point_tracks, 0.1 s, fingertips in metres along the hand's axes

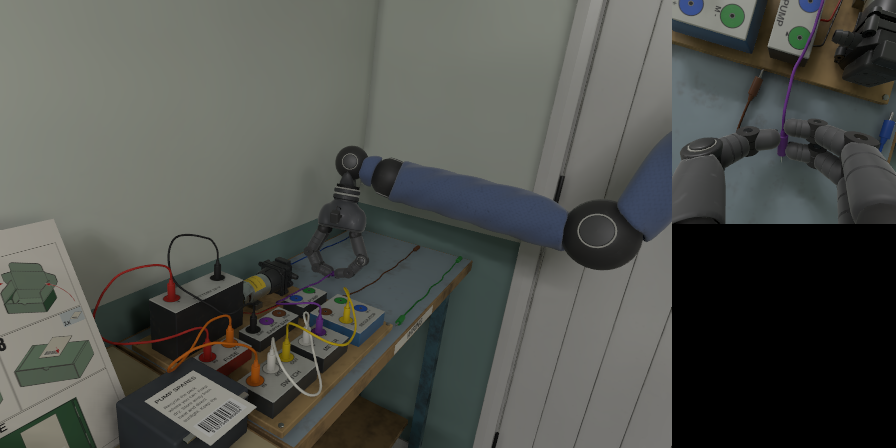R -9 120 1049, -17 98 8, -94 -19 29, 4, tips 0 -16 159, 15 9 160, -15 13 160. Base. Camera 1304, 8 -94 -33
0: (340.2, 223.9, 1.040)
1: (336.0, 276.0, 1.046)
2: (326.3, 273.7, 1.053)
3 thumb: (0.000, -0.016, 0.159)
4 index: (0.015, 0.009, 0.160)
5 middle: (-0.015, 0.013, 0.160)
base: (0.000, 0.000, 0.000)

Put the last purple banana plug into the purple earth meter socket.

0: (343.0, 209.5, 1.017)
1: (337.3, 262.2, 1.030)
2: (329.3, 260.0, 1.037)
3 thumb: (0.000, -0.009, 0.155)
4 index: (0.015, 0.003, 0.157)
5 middle: (-0.015, 0.007, 0.157)
